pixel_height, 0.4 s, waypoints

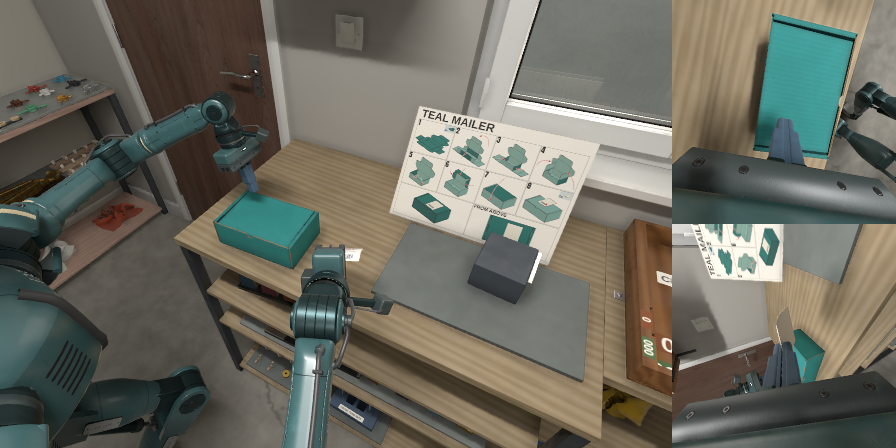R -7 508 442, 11 45 88, 3 89 -46, 0. L -225 565 742, 22 97 -14, -48 -1 -88, 0. Base. Camera 701, -1 69 73, 100 2 0

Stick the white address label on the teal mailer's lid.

R285225165535539499501 L254184135501494500501 B500500500
